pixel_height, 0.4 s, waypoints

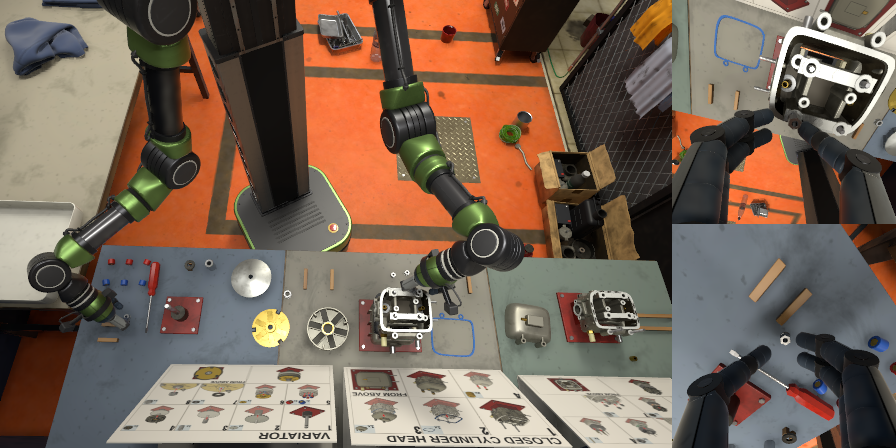R -520 1031 189, 0 100 0, -74 0 67, 25, tips 0 -22 145, 12 20 147, -12 20 147. L 231 829 218, 1 100 0, -99 1 -16, 25, tips 0 23 146, 12 -19 146, -12 -19 146. Base. Camera 1080, 4 91 41, 100 -4 0

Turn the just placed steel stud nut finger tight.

R119314050500500500501t500500501i500500500m500500500 L421285251500500500495t500494499i500500500m500499500 B500500500
